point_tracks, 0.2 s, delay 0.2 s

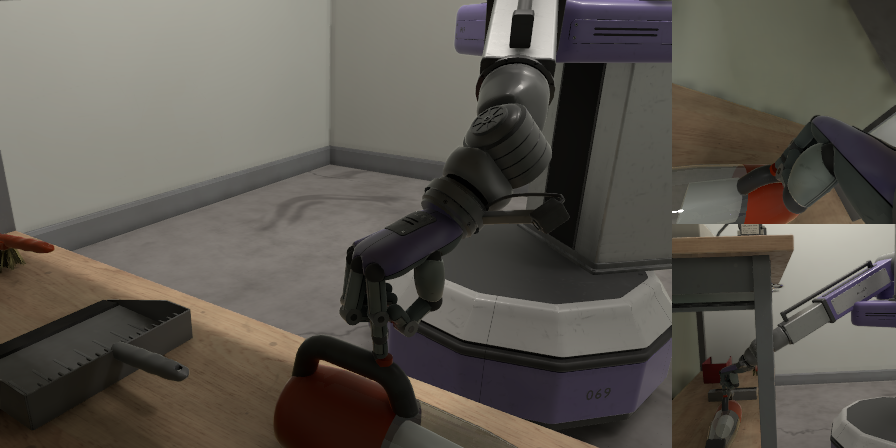R 42 114 508, -16 97 16, -89 -8 -44, 0, tips 22 45 80, 18 50 119, 6 37 88, -9 31 78, -20 32 71. Camera 438, 1 -94 -33
0: (404.1, 220.2, 0.489)
1: (389.5, 345.8, 0.513)
2: (371.0, 346.4, 0.504)
3: (0.022, 0.045, 0.080)
4: (0.018, 0.050, 0.119)
5: (0.006, 0.037, 0.088)
6: (-0.009, 0.031, 0.078)
7: (-0.020, 0.032, 0.071)

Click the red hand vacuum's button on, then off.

0: (405.0, 209.5, 0.486)
1: (390.3, 336.3, 0.510)
2: (371.8, 336.7, 0.501)
3: (0.021, 0.046, 0.080)
5: (0.006, 0.036, 0.087)
7: (-0.019, 0.033, 0.072)
